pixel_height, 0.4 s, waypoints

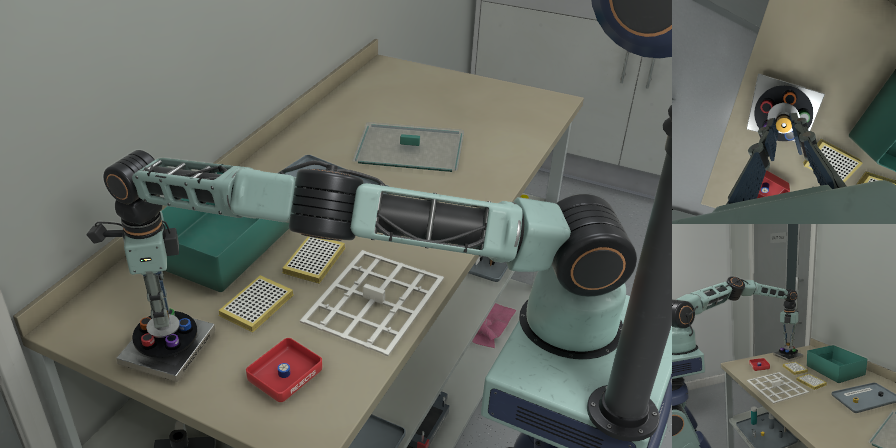R -334 941 1050, 0 100 0, -17 0 98, 23. Base. Camera 1035, -1 59 81, 100 3 0

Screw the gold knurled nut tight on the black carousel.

R159309094500497500489 B500500500
